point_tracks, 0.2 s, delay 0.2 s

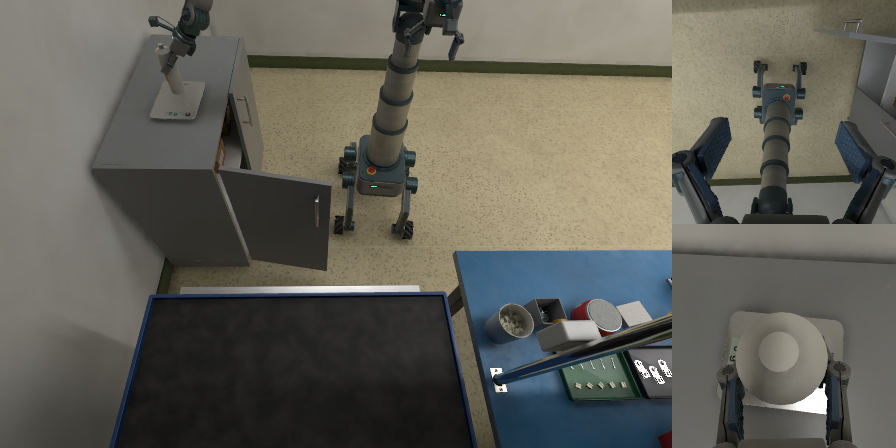R -601 -564 1229, -70 45 55, -14 -85 52, 48. L 225 -408 841, -4 52 85, -100 -8 0, 96. Base. Camera 1735, 5 -52 -85
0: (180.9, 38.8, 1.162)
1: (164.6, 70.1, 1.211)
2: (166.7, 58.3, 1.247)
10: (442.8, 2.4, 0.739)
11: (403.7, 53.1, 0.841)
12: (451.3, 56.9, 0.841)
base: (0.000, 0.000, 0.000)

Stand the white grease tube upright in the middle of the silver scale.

0: (178.4, 40.9, 1.177)
1: (162.3, 71.1, 1.228)
2: (164.4, 60.4, 1.260)
10: (443.0, 2.4, 0.739)
11: (403.9, 53.1, 0.841)
12: (451.5, 56.9, 0.841)
